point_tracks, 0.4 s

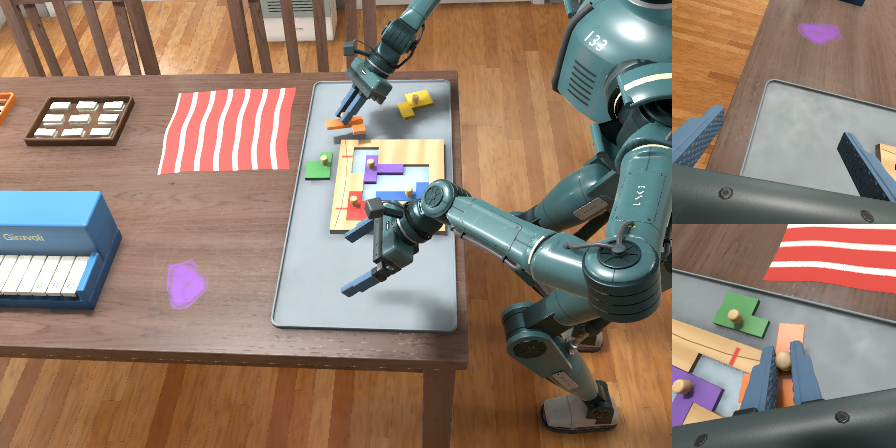R 17 -244 1581, -56 75 35, -43 -63 65, 14. L 26 64 1195, -69 46 55, 6 -73 68, 110. Base. Camera 1073, -8 -67 -74
0: (373.9, 70.3, 1.539)
1: (346.1, 118.4, 1.570)
2: (339.5, 110.4, 1.592)
10: (403.2, 228.4, 1.129)
11: (352.2, 232.7, 1.240)
12: (348.8, 291.1, 1.151)
base: (0.000, 0.000, 0.000)

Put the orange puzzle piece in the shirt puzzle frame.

0: (369.5, 71.2, 1.538)
1: (349.8, 123.2, 1.556)
2: (343.2, 119.9, 1.566)
